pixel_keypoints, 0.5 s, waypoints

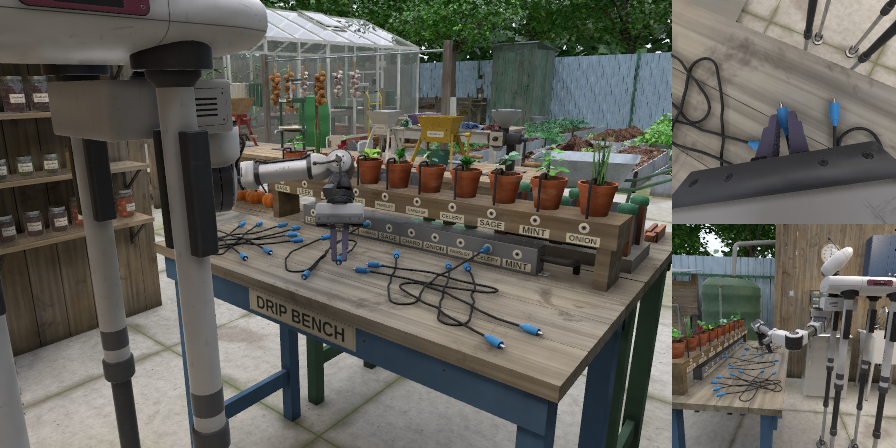R 7 74 1204, -2 97 -25, -100 0 6, 12. Base. Camera 438, -1 -97 -26

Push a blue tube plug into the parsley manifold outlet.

R518457494538526511532529499 B500500500
